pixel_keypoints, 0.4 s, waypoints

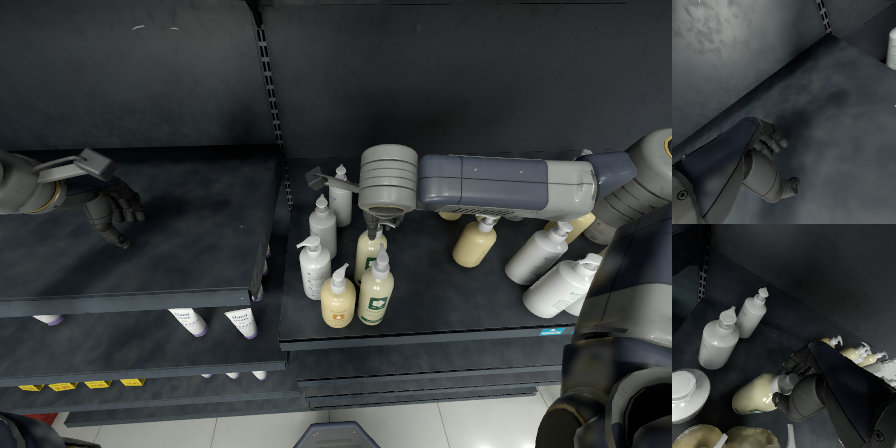R 78 9 520, -1 68 73, 30 -70 65, 24, tips 14 29 124, 19 68 125, 4 68 125, -13 62 122, -27 64 110. L -358 7 436, 0 69 72, 22 70 -67, 48, tips 15 -15 124, 21 -78 125, 4 -78 125, -13 -78 121, -27 -81 109. Base. Camera 594, 0 -69 -72

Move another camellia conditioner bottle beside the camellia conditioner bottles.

R545439502534513513537499493t505537482i500474490m501484493r500501500 L244417499288526499301484499t500500500i500500500m500500500r500500500l500500500 B500500500
